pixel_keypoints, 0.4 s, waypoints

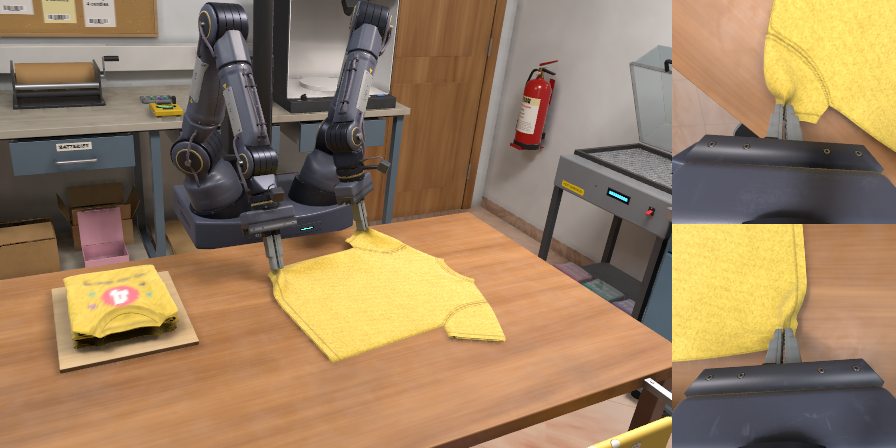R -129 86 1312, 18 98 2, -85 16 -49, 3. L 64 3 1499, 20 92 32, -46 38 -80, 3. Base. Camera 672, 7 -91 -42

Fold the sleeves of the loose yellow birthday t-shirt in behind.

R427467511440546512433549514 L513422507520491512523487508
